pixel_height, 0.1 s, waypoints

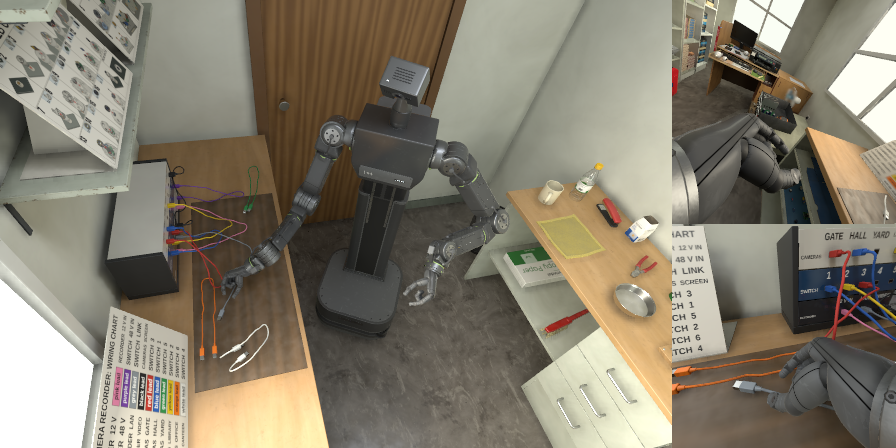R -285 1232 702, -21 72 -66, -95 0 30, 13, tips 13 22 105, 13 58 105, 5 37 62, -8 34 55, -18 33 49. L 321 1080 624, -86 37 -34, -40 -11 91, 13, tips 13 -21 104, 13 -57 105, 5 -36 63, -8 -34 55, -18 -33 50. Base. Camera 1282, 6 76 65, 100 -8 0

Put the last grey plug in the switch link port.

R227294048500500500503t500498500i500502500m500500500r500500499l500500500 L409297202500500500501i500500500m500499499r500500500l500500499 B500500500
